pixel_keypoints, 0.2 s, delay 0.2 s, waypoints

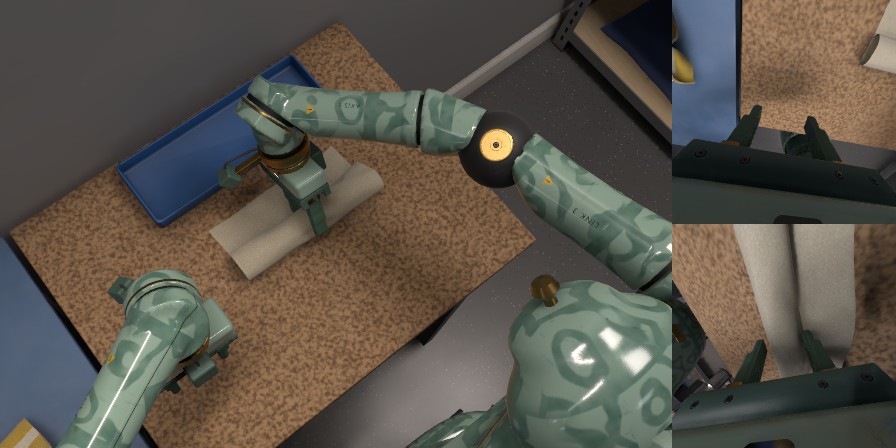R -41 -13 1184, 20 63 75, -57 -55 62, 51. L -172 176 997, -1 40 91, 79 -55 26, 61. Base. Camera 1138, 6 -35 -94

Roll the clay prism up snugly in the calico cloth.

R455407495486508501457463499 L345669500389682500333740499 B500500500
